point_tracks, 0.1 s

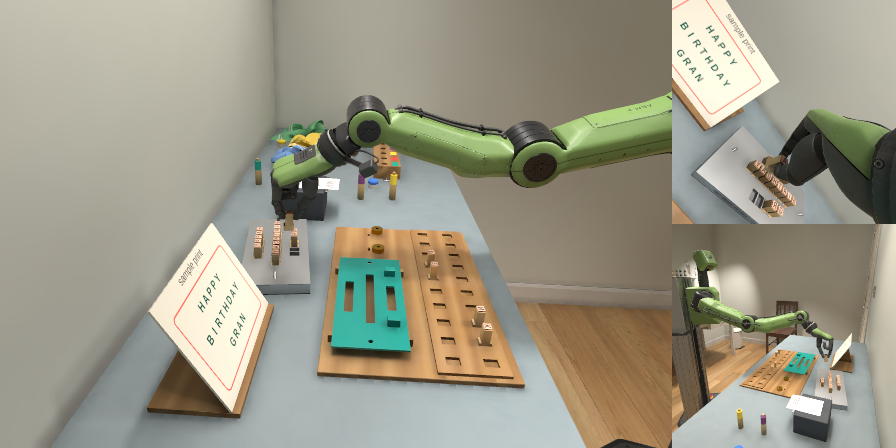R -85 -20 863, -18 73 66, -98 -6 -20, 1, tips 15 35 124, 16 57 126, 7 45 63, -10 43 56. Base. Camera 482, 3 -91 -42
0: (296.6, 157.8, 0.784)
1: (294.0, 212.5, 0.865)
2: (282.3, 211.8, 0.861)
3: (0.015, 0.035, 0.124)
4: (0.016, 0.057, 0.126)
5: (0.007, 0.045, 0.063)
6: (-0.010, 0.043, 0.056)
base: (0.000, 0.000, 0.000)

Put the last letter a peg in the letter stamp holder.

0: (296.9, 157.5, 0.784)
1: (293.8, 212.3, 0.864)
2: (282.8, 211.5, 0.860)
3: (0.018, 0.049, 0.119)
4: (0.018, 0.042, 0.120)
6: (-0.010, 0.042, 0.057)
base: (0.008, 0.000, -0.048)
